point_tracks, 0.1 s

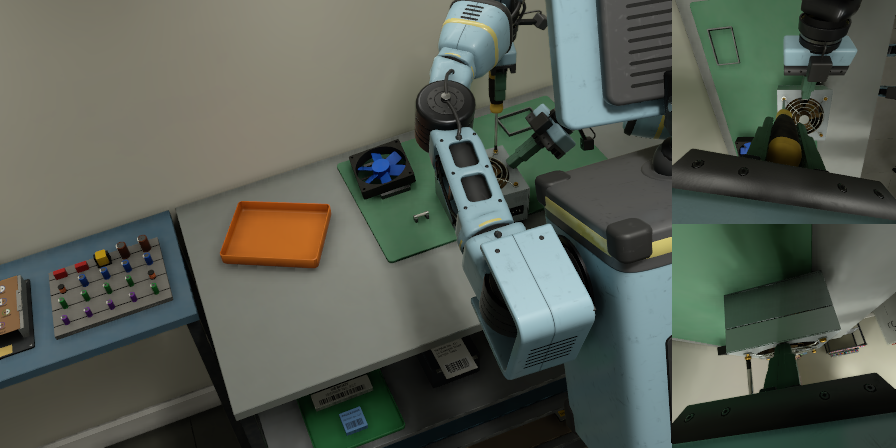R 375 -132 1634, -70 62 36, 24 68 -70, 0. L 328 -273 1561, 14 69 71, 1 72 -70, 31. Base. Camera 1235, -13 -69 -71
0: (558.3, 122.6, 1.590)
1: (510.8, 157.3, 1.641)
2: (514.5, 163.2, 1.627)
10: (498.3, 36.5, 1.476)
11: (499.4, 95.3, 1.543)
12: (495.5, 80.3, 1.579)
base: (0.000, 0.000, 0.000)

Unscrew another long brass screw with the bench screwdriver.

0: (557.5, 124.9, 1.595)
1: (510.7, 160.0, 1.647)
2: (514.5, 166.0, 1.633)
10: (497.2, 37.0, 1.480)
11: (499.5, 90.2, 1.560)
12: (493.3, 85.6, 1.573)
